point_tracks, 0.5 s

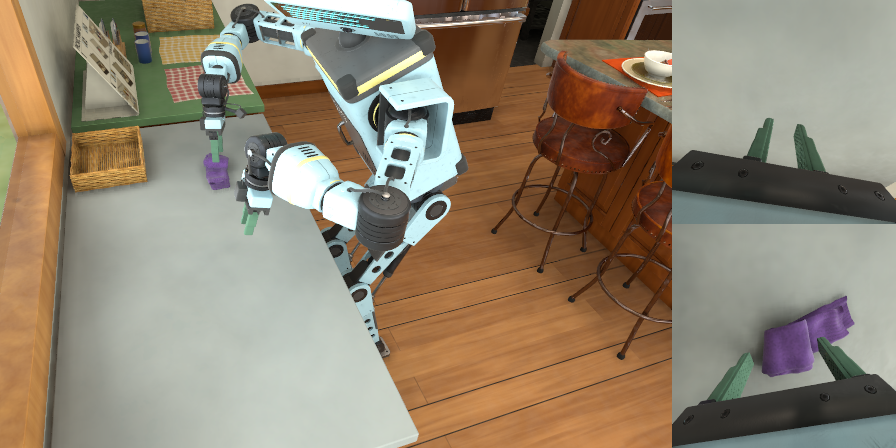R -373 -223 1601, -3 89 45, 9 45 -89, 90. L -210 1 1206, -30 77 56, 30 64 -71, 30. Base. Camera 1741, 5 -75 -65
0: (214.0, 114.4, 1.547)
1: (218.8, 146.7, 1.650)
2: (214.6, 157.9, 1.552)
10: (257.1, 182.4, 1.138)
11: (248.4, 230.4, 1.188)
12: (244.6, 217.0, 1.223)
base: (0.000, 0.000, 0.000)

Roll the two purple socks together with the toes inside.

0: (214.2, 110.4, 1.558)
1: (218.7, 145.4, 1.647)
2: (214.7, 152.6, 1.555)
10: (257.1, 182.5, 1.138)
11: (248.4, 230.5, 1.188)
12: (244.6, 217.1, 1.223)
